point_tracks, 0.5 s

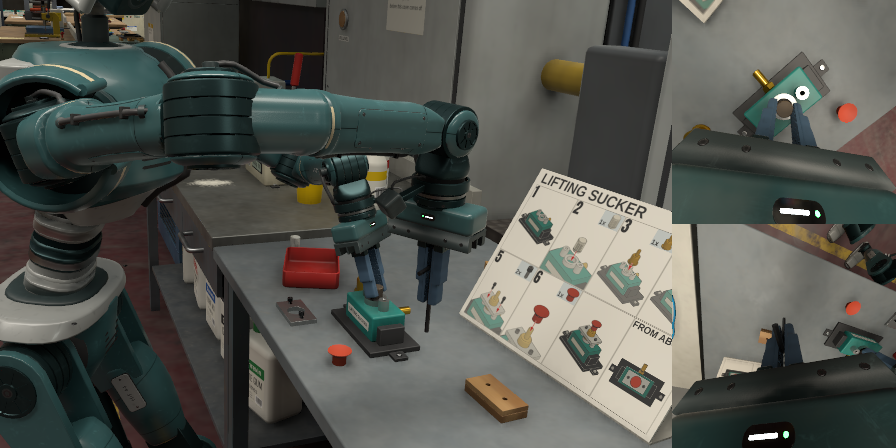R 119 87 896, -4 95 32, -81 -23 55, 4. L 65 106 1187, 24 96 14, -51 25 -83, 20. Base. Camera 547, 5 -95 -31
0: (437.7, 200.8, 0.858)
1: (437.5, 294.3, 0.890)
2: (420.6, 288.9, 0.903)
10: (357.2, 217.4, 1.171)
11: (368.4, 290.3, 1.170)
12: (379.6, 282.6, 1.204)
base: (0.000, 0.000, 0.000)

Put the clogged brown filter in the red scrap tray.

0: (437.6, 200.6, 0.858)
1: (435.9, 293.6, 0.891)
2: (422.0, 289.2, 0.902)
10: (351.3, 185.2, 1.191)
11: (362.9, 255.8, 1.197)
12: (369.5, 252.7, 1.213)
